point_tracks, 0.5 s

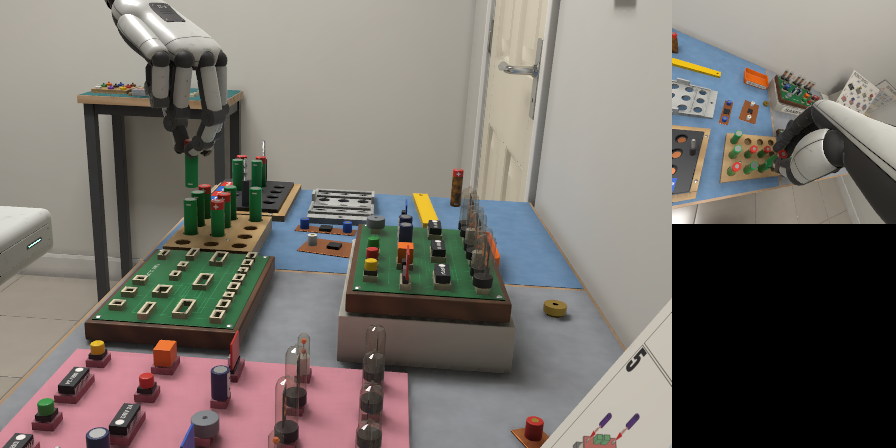R -197 -113 949, -3 95 30, 82 19 -54, 8, tips 21 52 176, 34 80 178, 9 82 178, -14 59 81, -31 59 73. Base. Camera 338, 4 -95 -31
0: (185.9, 48.2, 0.913)
1: (182.0, 138.3, 0.957)
2: (196.5, 141.0, 0.941)
3: (0.021, 0.052, 0.176)
4: (0.034, 0.080, 0.178)
5: (0.009, 0.082, 0.178)
6: (-0.014, 0.059, 0.081)
7: (-0.031, 0.059, 0.073)
base: (0.000, 0.000, 0.000)

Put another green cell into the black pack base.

0: (213.4, 42.9, 1.028)
1: (210.3, 123.7, 1.070)
2: (219.9, 125.3, 1.059)
3: (0.023, 0.064, 0.173)
4: (0.032, 0.074, 0.176)
5: (0.009, 0.077, 0.176)
6: (-0.015, 0.060, 0.079)
7: (-0.030, 0.059, 0.072)
